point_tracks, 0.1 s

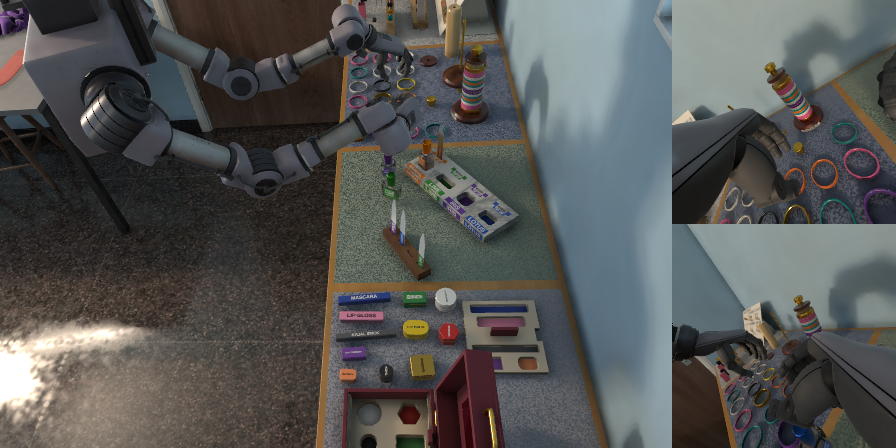R 150 -323 1450, -37 -32 87, 88 -42 22, 29, tips 15 25 124, 22 69 125, 5 69 126, -11 40 66, -27 38 59. L 171 -431 1555, 20 61 77, -96 29 1, 38, tips 15 -20 124, 23 -73 125, 5 -73 125, -13 -73 122, -34 -74 110. Base. Camera 1083, -11 -63 -77
0: (412.6, 109.2, 1.345)
1: (382.8, 106.5, 1.444)
2: (398.6, 99.7, 1.455)
3: (0.015, 0.025, 0.124)
4: (0.022, 0.069, 0.125)
5: (0.005, 0.069, 0.126)
6: (-0.011, 0.040, 0.066)
7: (-0.027, 0.038, 0.059)
10: (389.4, 37.4, 1.462)
11: (384.6, 76.7, 1.555)
12: (403.8, 70.7, 1.555)
13: (0.015, -0.020, 0.124)
14: (0.023, -0.073, 0.125)
15: (0.005, -0.073, 0.125)
16: (-0.013, -0.073, 0.122)
17: (-0.034, -0.074, 0.110)
base: (0.000, 0.000, 0.000)

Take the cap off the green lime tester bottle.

0: (412.5, 109.3, 1.345)
1: (382.7, 106.5, 1.444)
2: (398.5, 99.7, 1.455)
4: (0.023, 0.069, 0.125)
10: (389.2, 37.5, 1.463)
11: (384.5, 76.8, 1.555)
12: (403.7, 70.8, 1.555)
13: (0.015, -0.021, 0.124)
14: (0.022, -0.074, 0.125)
15: (0.005, -0.074, 0.125)
16: (-0.013, -0.072, 0.122)
base: (-0.004, 0.006, -0.029)
